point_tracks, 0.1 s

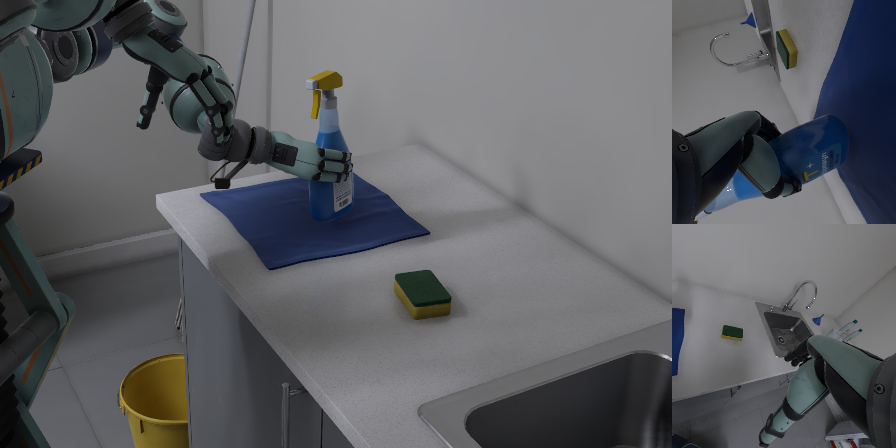R -201 -129 1235, -3 89 46, 96 16 -23, 96, tips 15 -12 123, 21 106 124, 4 106 125, -13 107 122. L -10 -103 1673, 58 -2 81, -77 -31 55, 45, tips 18 -15 124, 21 -77 125, 4 -74 125, -13 -71 122. Camera 807, 3 -89 -46
0: (179.1, 36.7, 1.180)
1: (143.2, 119.9, 1.249)
2: (224.1, 131.4, 1.222)
3: (0.015, -0.012, 0.123)
4: (0.021, 0.106, 0.124)
5: (0.004, 0.106, 0.125)
6: (-0.013, 0.107, 0.122)
10: (287.9, 163.2, 1.576)
11: (315.9, 160.7, 1.691)
12: (343.8, 170.8, 1.655)
13: (0.018, -0.015, 0.124)
14: (0.021, -0.077, 0.125)
15: (0.004, -0.074, 0.125)
16: (-0.013, -0.071, 0.122)

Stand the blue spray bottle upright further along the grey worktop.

0: (178.5, 36.7, 1.180)
1: (142.7, 120.0, 1.248)
2: (223.6, 131.4, 1.221)
10: (288.7, 162.1, 1.577)
11: (319.7, 160.7, 1.688)
12: (341.4, 168.5, 1.660)
13: (0.016, -0.059, 0.108)
14: (0.020, -0.051, 0.118)
15: (0.004, -0.060, 0.121)
16: (-0.012, -0.065, 0.120)
